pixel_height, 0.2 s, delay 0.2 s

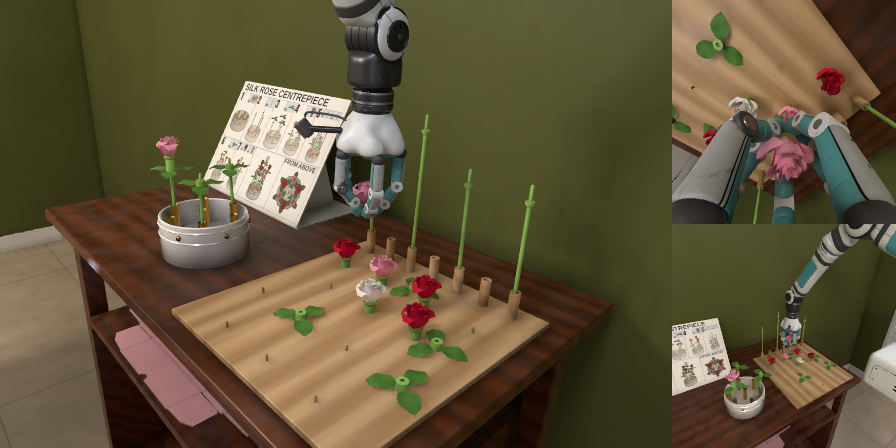R 54 263 730, -1 100 3, 86 -1 52, 9, tips 0 -11 145, 12 -3 145, 8 11 146, -7 10 146, -11 -3 145. Base. Camera 418, 1 37 93, 100 -3 0

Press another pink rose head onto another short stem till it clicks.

R305170189499494500521t500525481i464512466m476468465r523468465l536510467 B500500500
